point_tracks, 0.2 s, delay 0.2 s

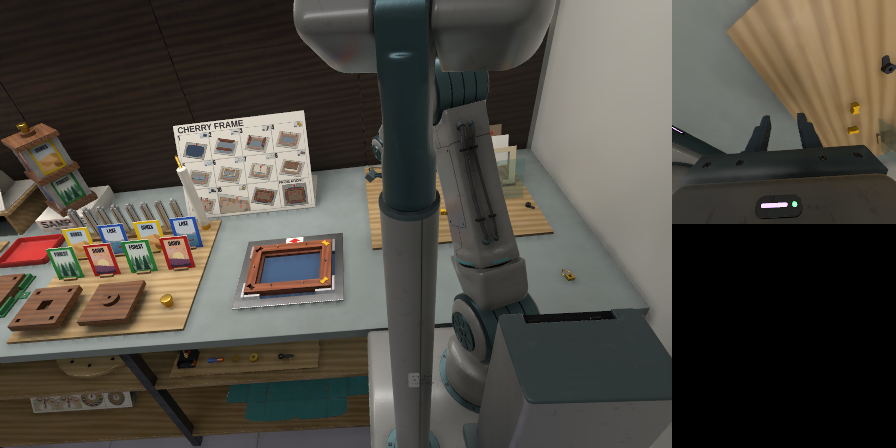R 210 -8 1060, 37 80 48, 46 -60 65, 38. Base. Camera 768, -13 -77 -63
0: (401.9, 181.2, 1.003)
1: (411.6, 226.7, 1.042)
2: (418.8, 213.5, 1.079)
base: (0.000, 0.000, 0.000)

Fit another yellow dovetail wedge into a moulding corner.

0: (439.8, 166.3, 1.038)
1: (450.1, 209.7, 1.079)
2: (452.9, 197.0, 1.119)
